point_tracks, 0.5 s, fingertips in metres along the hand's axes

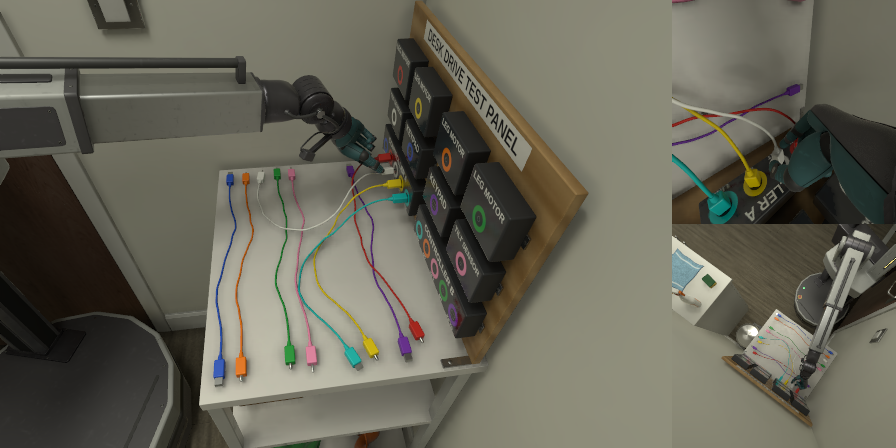R 90 -125 885, 80 56 24, -14 -21 97, 7, tips 16 29 121, 15 68 123, 6 34 79, -9 30 73, -18 31 65. Base. Camera 644, 2 -69 -72
0: (332.4, 133.3, 0.857)
1: (377.1, 166.8, 0.872)
2: (374.2, 166.0, 0.898)
3 thumb: (0.016, 0.029, 0.121)
4 index: (0.015, 0.068, 0.123)
5 middle: (0.006, 0.034, 0.079)
6 ring: (-0.009, 0.030, 0.073)
7 little: (-0.018, 0.031, 0.065)
base: (0.000, 0.000, 0.000)

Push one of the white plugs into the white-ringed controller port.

0: (330.1, 133.3, 0.851)
1: (375.2, 167.1, 0.866)
2: (372.1, 166.2, 0.893)
3 thumb: (0.016, 0.028, 0.121)
5 middle: (0.007, 0.036, 0.086)
6 ring: (-0.009, 0.031, 0.077)
7 little: (-0.017, 0.033, 0.071)
